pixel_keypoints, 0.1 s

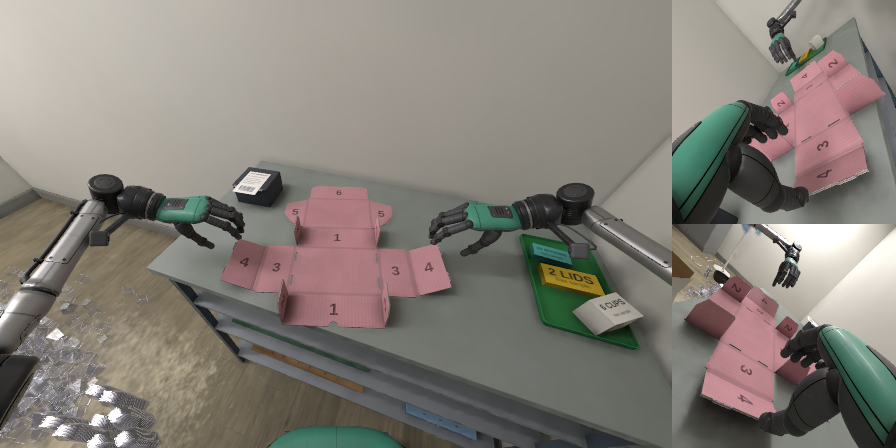R 260 49 556, -42 58 70, -90 -38 -23, 72, tips 15 4 124, 21 90 125, 4 92 125, -12 92 122, -28 92 108. L -263 35 570, 43 59 68, -90 34 27, 69, tips 15 -6 124, 21 -87 125, 4 -91 125, -12 -93 122, -28 -96 107. Base. Head 0 40. Camera 534, 0 -71 -70

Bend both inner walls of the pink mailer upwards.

R665495512628546512605528517t500513500i500488500m500488500r500488500l500488501 L337484514374535510394520518t500486500i500512500m500512500r500512500l501511503 E501500
